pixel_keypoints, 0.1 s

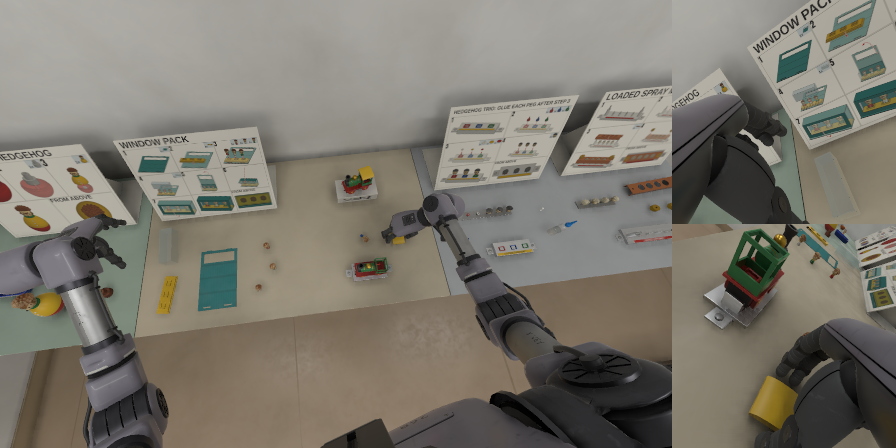R 219 48 911, -1 36 93, -99 13 -6, 56, tips 15 11 124, 24 82 126, 5 82 125, -11 40 65, -27 38 59. L -553 49 658, 0 36 93, 36 87 -34, 96, tips 15 12 123, 26 -105 124, 5 -106 125, -16 -106 122, -40 -102 103. Base. Camera 882, 0 -36 -93

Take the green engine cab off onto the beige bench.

R570500489570516490552520491t500501500i500500500m500500500r500500501l500500500 L240503500t500500500 B500500500
